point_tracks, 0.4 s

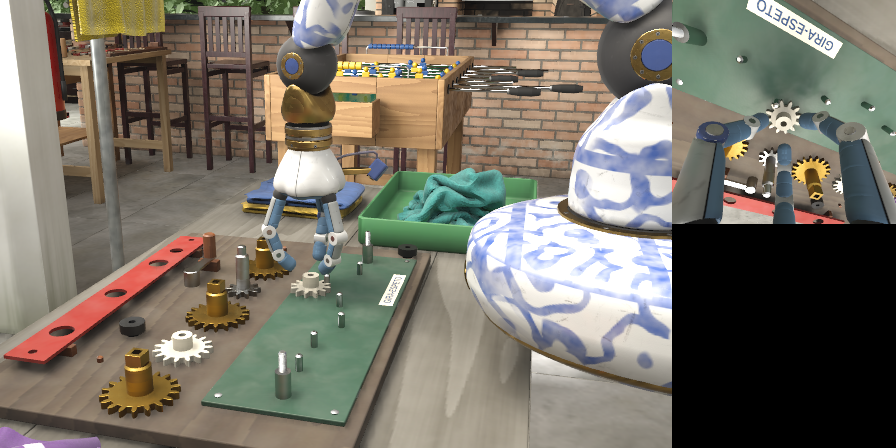R -33 45 946, 1 96 30, -33 28 -90, 40, tips 0 -28 147, 24 14 147, -24 15 147. Base. Camera 397, 0 -95 -30
0: (308.4, 168.1, 0.911)
1: (318.3, 249.6, 0.974)
2: (301.7, 264.4, 0.919)
3: (0.000, -0.028, 0.147)
4: (0.024, 0.014, 0.147)
5: (-0.024, 0.015, 0.147)
base: (0.000, 0.000, 0.000)

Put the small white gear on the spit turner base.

0: (308.1, 170.1, 0.911)
1: (318.1, 251.4, 0.974)
2: (301.3, 266.4, 0.919)
5: (-0.024, 0.014, 0.147)
